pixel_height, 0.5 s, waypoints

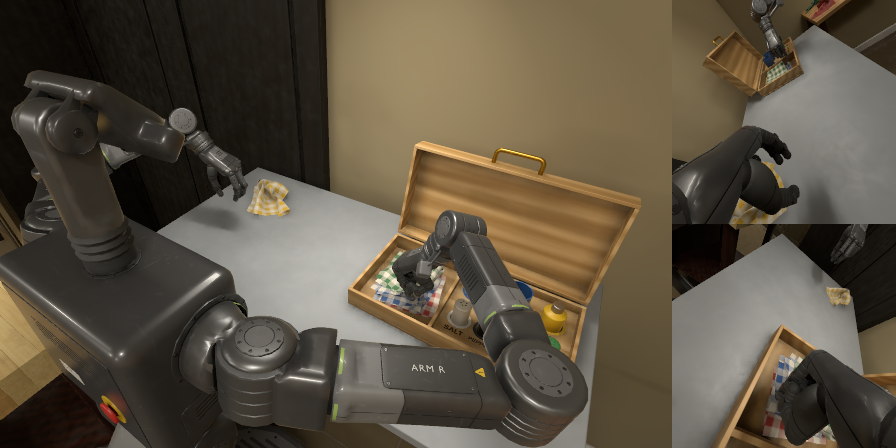R 162 653 572, 15 98 -12, -75 19 63, 0, tips 21 44 81, 17 47 124, 7 44 75, -10 40 67, -22 39 60. L -312 596 907, 0 100 0, -96 0 30, 37, tips 15 -21 125, 24 -72 126, 6 -73 125, -10 -41 66, -21 -39 60. Base. Camera 724, -1 62 79, 100 1 0

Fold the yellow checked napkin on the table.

R407257152517545514500t500500501i500502500m500500500r500500500l500500501 L228193127500500500499t500500500i500500500m500500500r500500499l500500500 B500500500
